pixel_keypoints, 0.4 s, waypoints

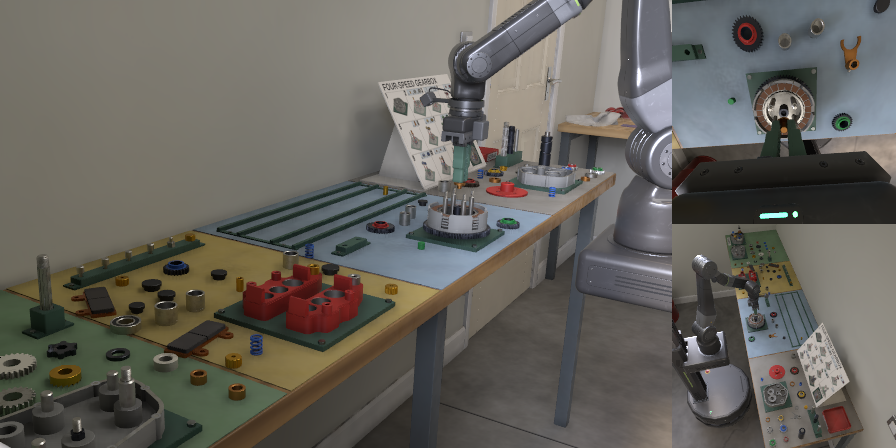R 249 -97 1482, -4 96 27, 54 -21 81, 10. Base. Camera 1283, 3 -96 -27

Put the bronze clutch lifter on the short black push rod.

R625362506619452509623450503 B500500500
